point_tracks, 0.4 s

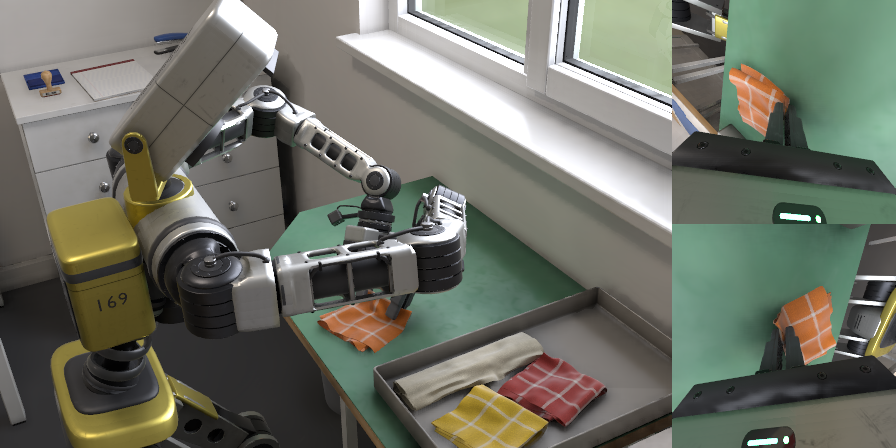R 106 157 1416, -39 90 19, -65 -12 -75, 7. L 53 129 1467, -15 99 -2, 65 12 75, 5. Base. Camera 875, -5 -86 -50
0: (422.4, 250.8, 1.393)
1: (399.0, 311.1, 1.426)
2: (390.2, 310.5, 1.406)
10: (373.2, 228.8, 1.470)
11: (367.5, 293.2, 1.477)
12: (359.2, 292.5, 1.458)
base: (0.000, 0.000, 0.000)

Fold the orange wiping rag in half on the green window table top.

0: (421.6, 250.9, 1.391)
1: (400.0, 311.3, 1.429)
2: (387.5, 310.5, 1.400)
10: (372.2, 228.7, 1.468)
11: (368.8, 293.4, 1.480)
12: (356.1, 292.4, 1.451)
